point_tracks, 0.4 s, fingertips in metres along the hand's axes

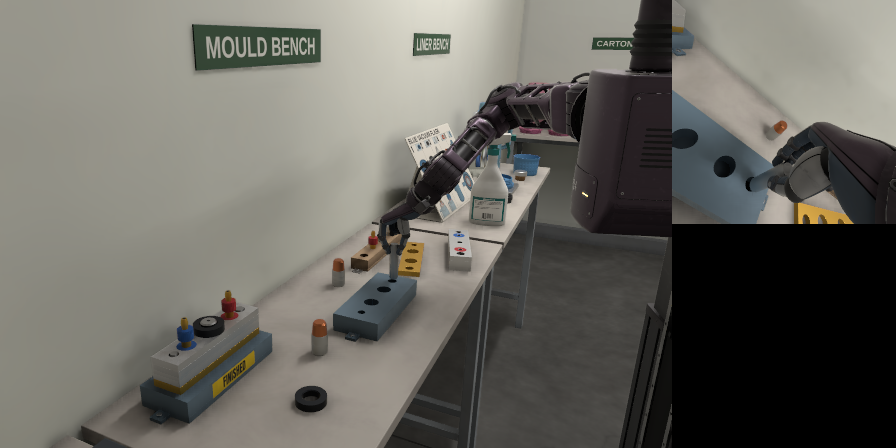R 129 56 1233, 0 95 32, -85 -16 49, 12, tips 14 26 104, 20 48 105, 5 53 105, -8 35 47, -18 35 43. Base. Camera 559, 0 -95 -32
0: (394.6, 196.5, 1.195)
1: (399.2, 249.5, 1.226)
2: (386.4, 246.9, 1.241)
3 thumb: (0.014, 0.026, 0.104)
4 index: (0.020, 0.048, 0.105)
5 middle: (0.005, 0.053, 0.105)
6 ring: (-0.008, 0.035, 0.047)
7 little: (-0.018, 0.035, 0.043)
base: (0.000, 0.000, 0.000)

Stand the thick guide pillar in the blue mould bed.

0: (394.4, 200.3, 1.193)
1: (396.0, 252.6, 1.228)
2: (387.8, 250.7, 1.237)
3 thumb: (0.015, 0.042, 0.099)
4 index: (0.018, 0.041, 0.103)
5 middle: (0.005, 0.044, 0.102)
